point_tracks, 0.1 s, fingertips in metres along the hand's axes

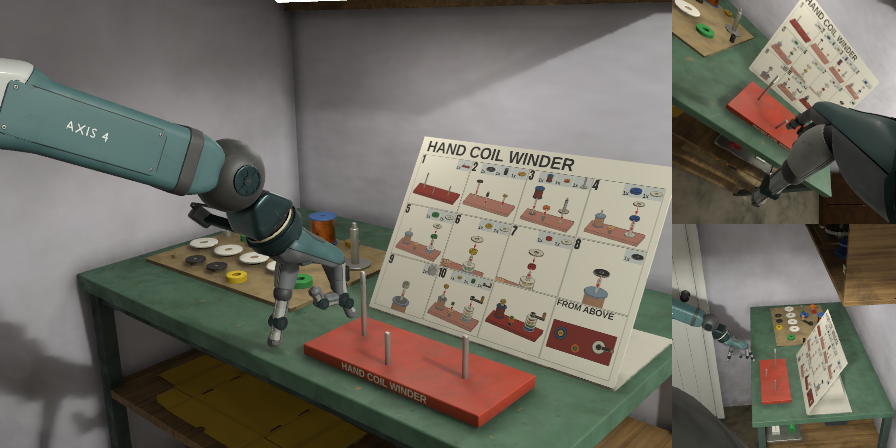R -26 121 920, 4 96 29, 77 -21 60, 72, tips 15 -12 123, 16 105 124, 6 44 74. Base. Camera 495, -4 -96 -29
0: (309.4, 227.9, 0.886)
1: (283.2, 332.7, 0.893)
2: (342.7, 311.2, 0.948)
3 thumb: (0.015, -0.012, 0.123)
4 index: (0.016, 0.105, 0.124)
5 middle: (0.006, 0.044, 0.074)
base: (0.000, 0.000, 0.000)

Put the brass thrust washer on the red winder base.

0: (308.4, 210.7, 0.880)
1: (282.2, 316.3, 0.887)
2: (342.2, 295.7, 0.942)
4 index: (0.016, 0.106, 0.124)
5 middle: (0.006, 0.044, 0.075)
